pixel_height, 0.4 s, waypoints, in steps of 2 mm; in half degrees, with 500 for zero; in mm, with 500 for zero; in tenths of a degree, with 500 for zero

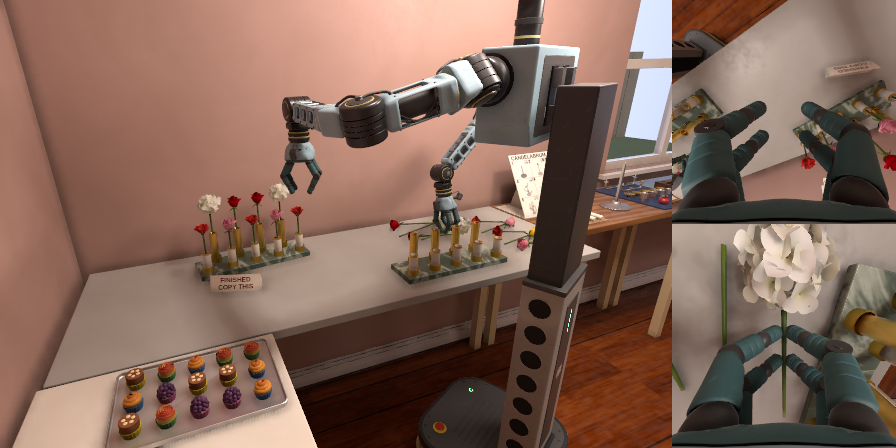R 416 574 1432, 14 98 -11, 50 -16 -85, 1, tips 19 -9 131, 19 9 131, -19 9 131, -19 -9 131. L -107 306 1117, 0 100 0, -99 0 13, 35, tips 18 25 131, 19 -26 131, -19 -25 131, -19 26 131. Base. Camera 1442, -1 35 94, 100 3 0

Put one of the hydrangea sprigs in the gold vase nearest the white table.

R444222448494456537499t500506498i500491497m500492497r500508497 L301187568500500500501t500501500i500500500m500500500r500500500 B500500500
